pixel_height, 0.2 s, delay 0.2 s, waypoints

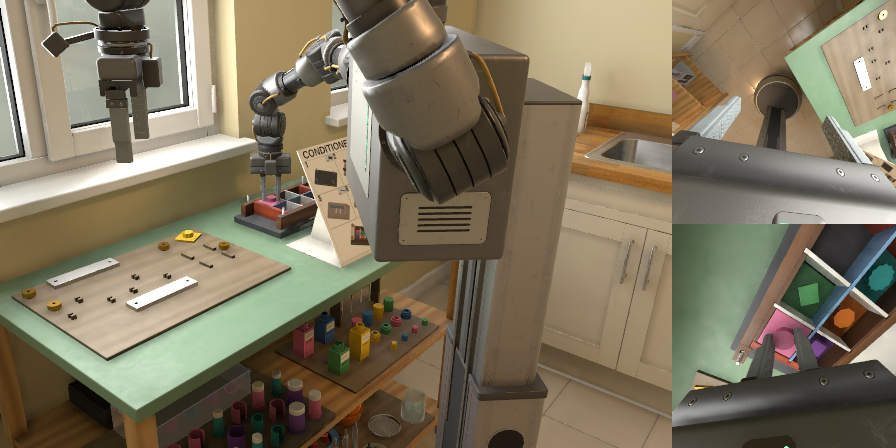R -169 622 1690, 0 100 0, 99 0 11, 26. L -277 241 864, 0 100 0, -9 0 100, 110. Base. Camera 693, 1 38 92, 100 -2 0

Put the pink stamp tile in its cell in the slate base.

R270201054500501500474 L132140452 B500500500
